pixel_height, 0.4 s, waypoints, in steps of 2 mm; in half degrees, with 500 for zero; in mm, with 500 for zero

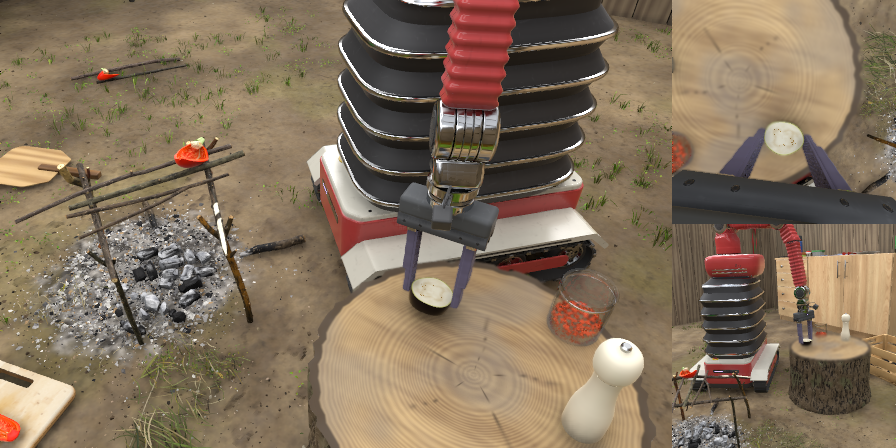R 154 625 580, -3 100 -6, -89 0 46, 66. Camera 968, 0 65 76, 100 -1 0

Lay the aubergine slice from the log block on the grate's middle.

R434275185500500500495
